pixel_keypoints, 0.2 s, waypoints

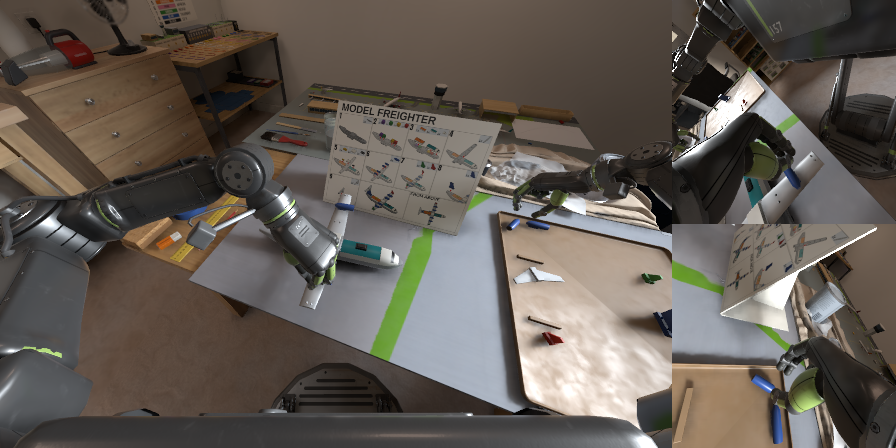R 530 -40 620, 0 66 75, -63 -58 51, 28, tips 15 25 124, 24 68 125, 7 68 126, -10 40 66, -22 39 59. L -44 103 415, 0 65 76, -85 -40 35, 0, tips 15 -41 123, 24 -50 125, 6 -49 124, -10 -42 60, -22 -41 54. Base. Head 0 49. Camera 532, 0 -65 -76

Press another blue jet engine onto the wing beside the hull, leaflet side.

R719425507695484510680473503t500500500i500500500m500499500r500500500l500500500 L469524500t500498499i499501499m500501500r500500500l501500499 B500500500
